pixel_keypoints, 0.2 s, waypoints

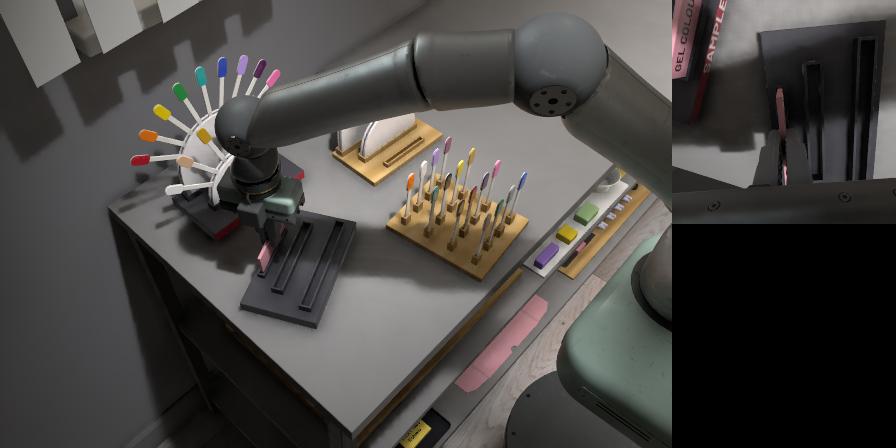R -99 19 952, 5 63 78, 95 21 -23, 4. Camera 793, -4 -65 -76

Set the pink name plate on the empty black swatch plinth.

R422441500428518500440522501
